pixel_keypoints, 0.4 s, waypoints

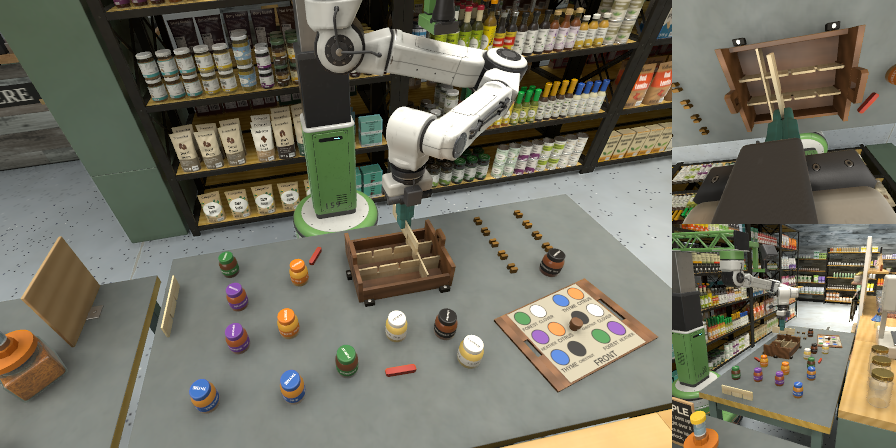R 155 -8 817, 7 75 66, -97 19 -11, 3. Base. Camera 689, -7 -75 -66

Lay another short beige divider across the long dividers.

R562462540562522535556523536
